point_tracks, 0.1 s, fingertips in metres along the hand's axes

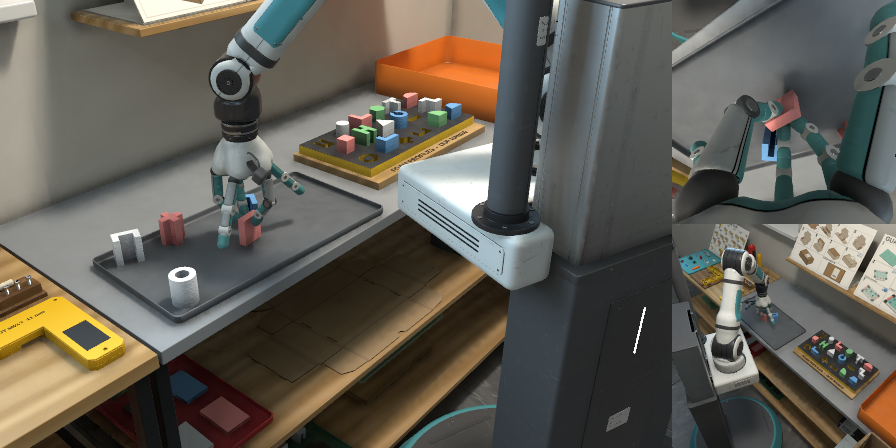R -154 -14 1220, 2 88 48, -86 -24 46, 15, tips 0 -16 146, 110 -36 132, 9 12 146, -9 12 147, -111 -36 131. Base. Camera 1410, -2 -88 -48
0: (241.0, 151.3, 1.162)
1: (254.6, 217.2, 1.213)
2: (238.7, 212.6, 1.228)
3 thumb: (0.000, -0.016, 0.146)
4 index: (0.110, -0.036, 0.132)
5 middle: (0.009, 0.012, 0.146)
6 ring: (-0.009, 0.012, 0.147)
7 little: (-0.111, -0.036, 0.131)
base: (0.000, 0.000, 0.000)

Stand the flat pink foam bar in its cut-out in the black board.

0: (239.6, 140.4, 1.154)
1: (249.9, 206.3, 1.207)
2: (240.7, 203.7, 1.216)
3 thumb: (0.000, -0.015, 0.145)
4 index: (0.107, -0.035, 0.135)
5 middle: (0.008, 0.010, 0.146)
6 ring: (-0.007, 0.010, 0.146)
7 little: (-0.110, -0.036, 0.132)
